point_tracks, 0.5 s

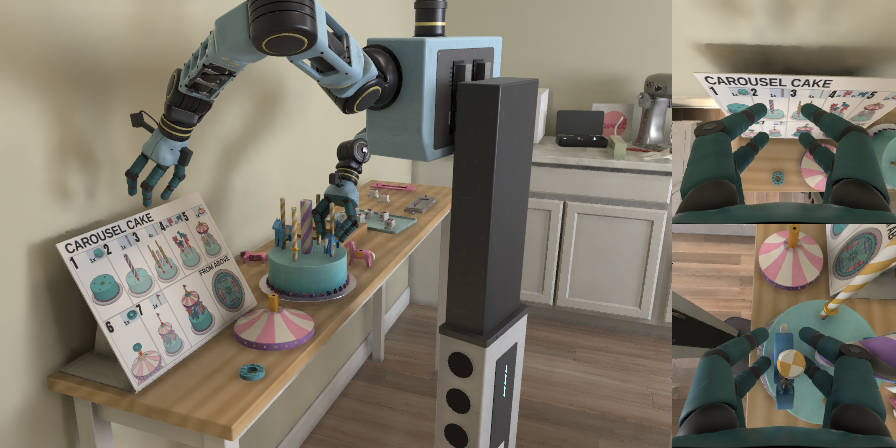R -12 22 1536, -26 93 -27, -92 -15 36, 30, tips 19 -23 131, 19 23 131, -19 23 131, -19 -23 131. L -356 -62 1196, -45 77 45, 39 -28 88, 34, tips 19 25 131, 19 -25 131, -19 -25 131, -19 25 131. Base. Camera 1483, 0 -96 -29
0: (342.8, 187.4, 1.568)
1: (339.8, 233.7, 1.527)
2: (320.9, 230.4, 1.545)
3: (0.019, -0.023, 0.131)
4: (0.019, 0.023, 0.131)
5: (-0.019, 0.023, 0.131)
6: (-0.019, -0.023, 0.131)
10: (169.8, 138.2, 1.143)
11: (158.0, 187.3, 1.220)
12: (139.4, 193.9, 1.172)
13: (0.019, 0.025, 0.131)
14: (0.019, -0.025, 0.131)
15: (-0.019, -0.025, 0.131)
16: (-0.019, 0.025, 0.131)
base: (0.000, 0.000, 0.000)

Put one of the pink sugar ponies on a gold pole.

0: (344.3, 144.8, 1.536)
1: (338.1, 190.6, 1.495)
2: (319.3, 187.3, 1.519)
3: (0.019, -0.024, 0.131)
4: (0.019, 0.025, 0.131)
5: (-0.019, 0.024, 0.131)
6: (-0.019, -0.024, 0.131)
10: (170.1, 138.1, 1.142)
11: (158.2, 187.2, 1.220)
12: (139.6, 193.7, 1.172)
